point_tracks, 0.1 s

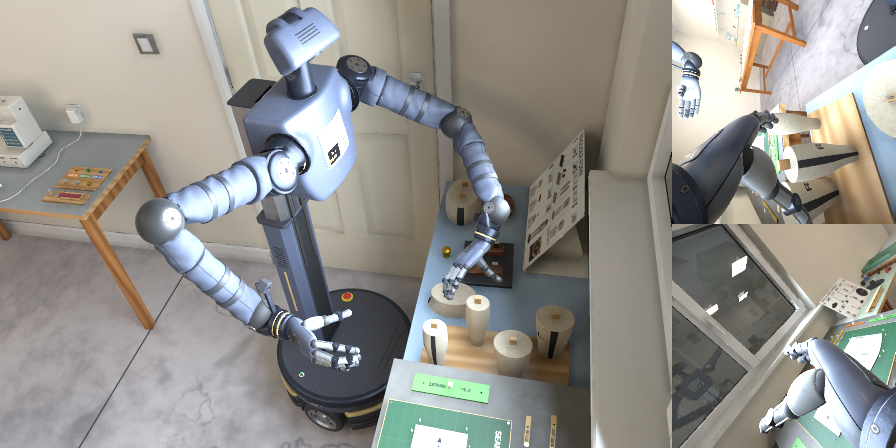R 29 229 1255, 99 -12 5, 11 57 -81, 96, tips 15 -12 123, 21 106 124, 4 106 125, -13 107 122, -28 104 102. L 373 178 1619, 26 96 13, 96 -27 8, 96, tips 15 29 113, 21 -121 115, 4 -120 117, -13 -119 114, -28 -113 96. Base. Camera 1477, -15 -72 -68
0: (292.1, 339.2, 1.249)
1: (345.4, 312.6, 1.303)
2: (352.6, 352.3, 1.208)
3: (0.015, -0.012, 0.123)
4: (0.021, 0.106, 0.124)
5: (0.004, 0.106, 0.125)
6: (-0.013, 0.107, 0.122)
7: (-0.028, 0.104, 0.102)
10: (462.3, 246.4, 1.603)
11: (492.5, 282.6, 1.624)
12: (452.2, 294.5, 1.615)
13: (0.015, 0.029, 0.113)
14: (0.021, -0.121, 0.115)
15: (0.004, -0.120, 0.117)
16: (-0.013, -0.119, 0.114)
17: (-0.028, -0.113, 0.096)
base: (0.000, 0.000, 0.000)

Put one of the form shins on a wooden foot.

10: (462.5, 247.9, 1.604)
11: (492.7, 284.1, 1.624)
12: (452.4, 295.9, 1.615)
13: (0.015, 0.021, 0.118)
14: (0.021, -0.107, 0.124)
15: (0.004, -0.108, 0.125)
16: (-0.013, -0.107, 0.121)
17: (-0.028, -0.103, 0.103)
